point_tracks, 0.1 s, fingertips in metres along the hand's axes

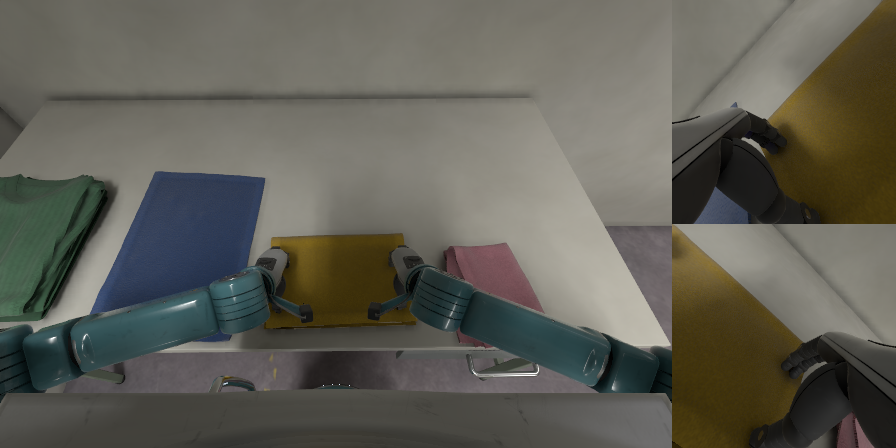R 126 123 639, 0 56 83, 0 -83 56, 76, tips 16 4 124, 21 96 125, 5 95 125. L -113 125 637, 0 56 83, 0 83 -56, 81, tips 15 0 124, 21 -96 125, 4 -96 125. Base. Head 0 57. Camera 1425, 0 -54 -84
0: (407.7, 255.0, 0.539)
1: (399.1, 305.9, 0.612)
2: (393.9, 261.9, 0.666)
3 thumb: (0.016, 0.004, 0.124)
4 index: (0.021, 0.096, 0.125)
5 middle: (0.005, 0.095, 0.125)
10: (269.9, 256.6, 0.538)
11: (277.1, 308.7, 0.609)
12: (282.2, 262.2, 0.665)
13 thumb: (0.015, 0.000, 0.124)
14 index: (0.021, -0.096, 0.125)
15 middle: (0.004, -0.096, 0.125)
base: (0.000, 0.000, 0.000)
head: (0.000, 0.998)

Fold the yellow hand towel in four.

0: (407.7, 256.5, 0.539)
1: (399.3, 308.8, 0.609)
2: (393.9, 262.3, 0.667)
3 thumb: (0.015, -0.002, 0.124)
4 index: (0.021, 0.095, 0.125)
5 middle: (0.004, 0.095, 0.125)
10: (269.8, 258.3, 0.537)
11: (276.8, 312.5, 0.606)
12: (282.4, 262.0, 0.667)
13 thumb: (0.015, 0.005, 0.124)
14 index: (0.021, -0.099, 0.125)
15 middle: (0.004, -0.100, 0.125)
